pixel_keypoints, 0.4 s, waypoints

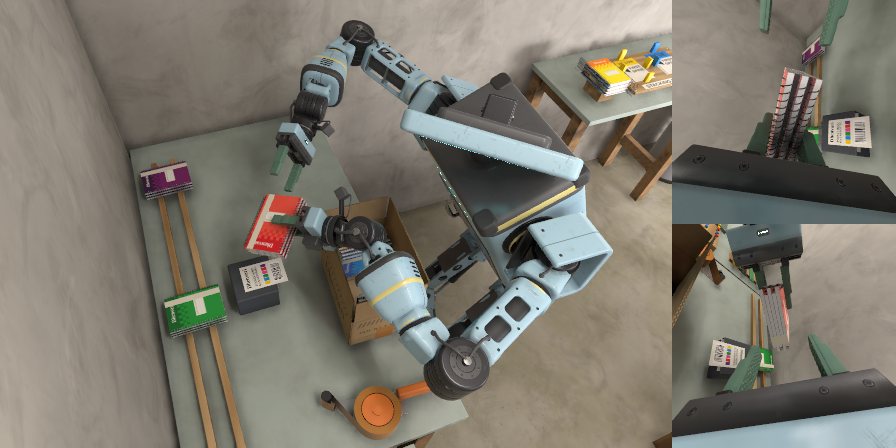R -125 -106 1182, -30 89 -34, -34 -44 -83, 66. L -121 1 1126, -87 -10 48, 38 49 79, 32. Base. Camera 1211, 3 -61 -79

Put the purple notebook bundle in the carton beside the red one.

R447363551429432558413404563 L508495467475503484469494512 B499500500
